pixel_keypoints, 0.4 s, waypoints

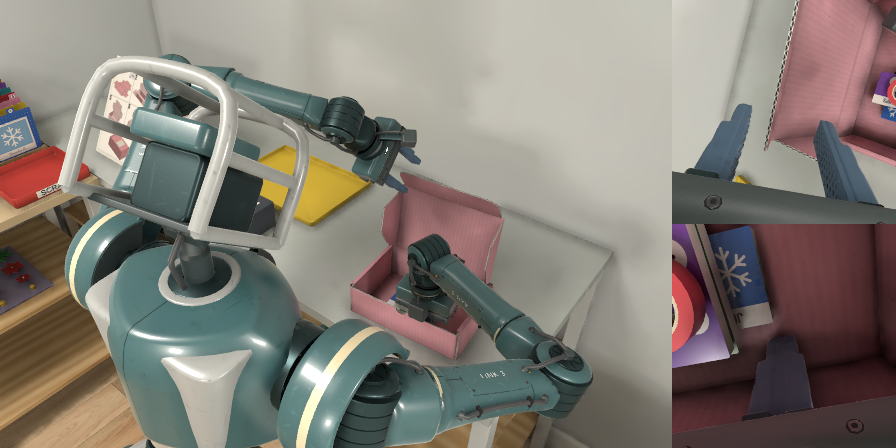R 178 215 1156, 6 77 64, 82 32 -47, 0. L 135 -96 1096, 60 36 72, -42 90 -10, 50. Base. Camera 882, -2 -80 -60

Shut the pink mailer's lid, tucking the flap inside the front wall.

R590602505581660506593667503 L544376496569444498584395498
